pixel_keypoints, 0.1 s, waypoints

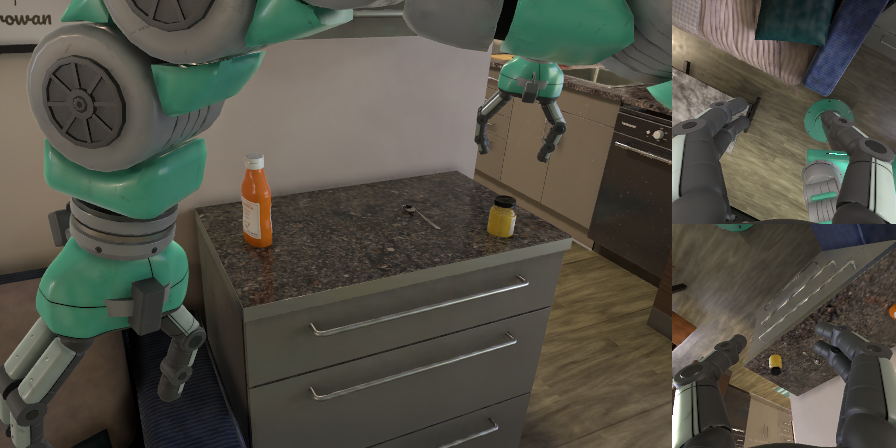R 286 -125 890, -7 82 56, -96 -21 17, 76, tips 0 -51 146, 12 42 147, -12 42 147. L -167 135 399, -24 87 43, 68 -16 72, 82, tips 0 51 146, 12 -48 147, -12 -48 147. Camera 589, 2 -90 -44

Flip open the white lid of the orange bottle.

R682280509687394510634374515t500507500i500498500m500498500 L315552592347709572234771599t500496500i500507500m500507500
